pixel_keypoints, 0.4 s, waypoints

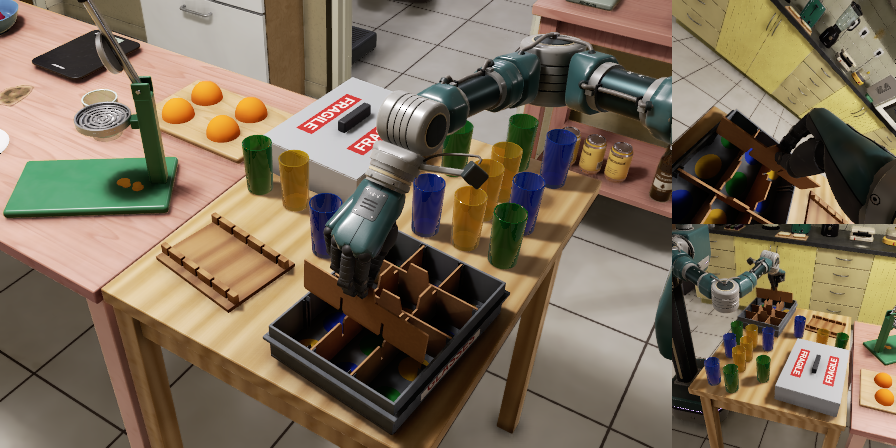R 37 82 973, -7 80 60, -56 46 -69, 0, tips 15 40 123, 17 52 125, 6 52 124, -10 40 62, -21 38 55. Camera 832, 0 -77 -63

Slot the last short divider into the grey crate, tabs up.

R536495508532595509522610506t505528485i503484493m499488493r500500500l501500499
